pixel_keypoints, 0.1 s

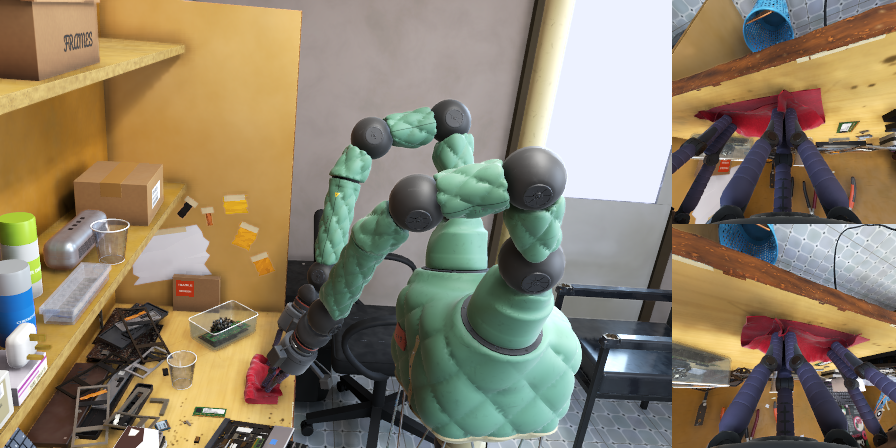R -151 334 1396, -50 86 10, 75 49 -45, 4. L -152 365 1313, -54 71 45, 8 58 -81, 4. Camera 829, 8 -93 -35

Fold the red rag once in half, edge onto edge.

R461645500434705499439711502 L459693503433745505433735500
